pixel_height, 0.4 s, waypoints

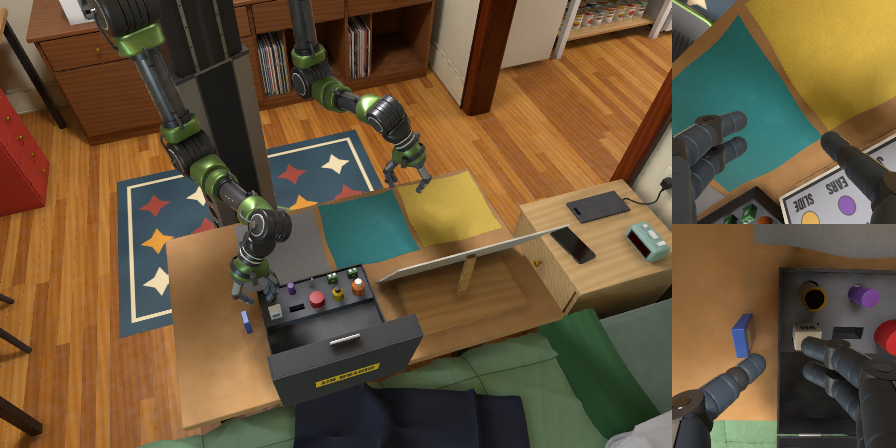R -233 1083 657, 4 100 -7, 92 -1 40, 29, tips 0 -23 146, 12 22 147, -12 23 147. L 158 1036 983, 0 100 0, 90 0 -43, 59, tips 0 39 146, 12 -38 147, -12 -37 146. Base. Camera 1198, -3 77 63, 100 4 0

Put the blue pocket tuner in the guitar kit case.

R241308098501506501499t500500500i500500500m500500500 L405183163500500499499t500500500i500500500m500500500
